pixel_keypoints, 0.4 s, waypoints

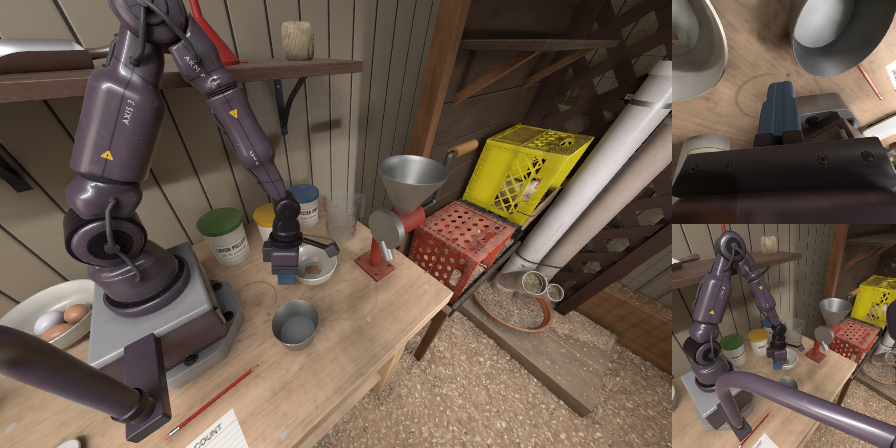R -115 126 520, -10 89 45, 12 46 -88, 0. Camera 537, 0 -77 -63

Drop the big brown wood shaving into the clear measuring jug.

R451510561446567558446578549
